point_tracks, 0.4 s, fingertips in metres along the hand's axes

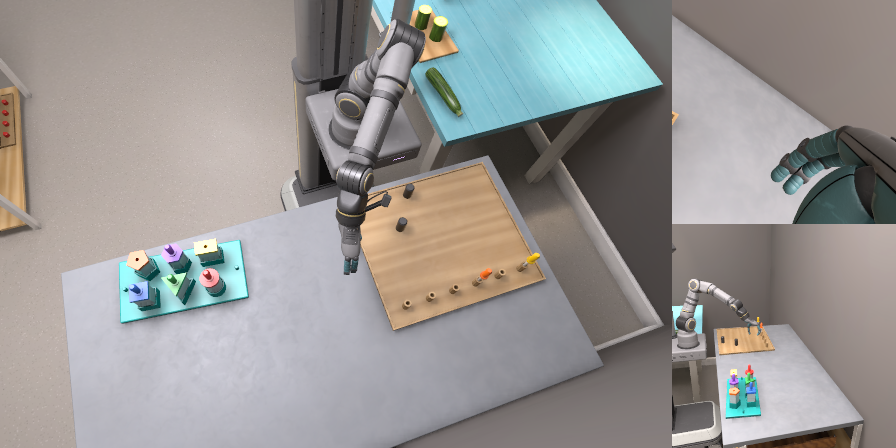R 34 80 1045, -5 42 90, -9 90 -43, 43, tips 12 12 105, 21 67 105, 6 67 105. Base. Camera 1988, 4 -41 -91
0: (353.7, 236.8, 0.937)
1: (350.4, 244.5, 1.059)
2: (348.3, 269.3, 1.032)
3 thumb: (0.012, 0.012, 0.105)
4 index: (0.021, 0.067, 0.105)
5 middle: (0.006, 0.067, 0.105)
base: (0.000, 0.000, 0.000)

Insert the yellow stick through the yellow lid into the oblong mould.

0: (407.3, 235.4, 0.953)
1: (395.8, 243.0, 1.075)
2: (399.7, 267.4, 1.049)
5 middle: (0.006, 0.068, 0.105)
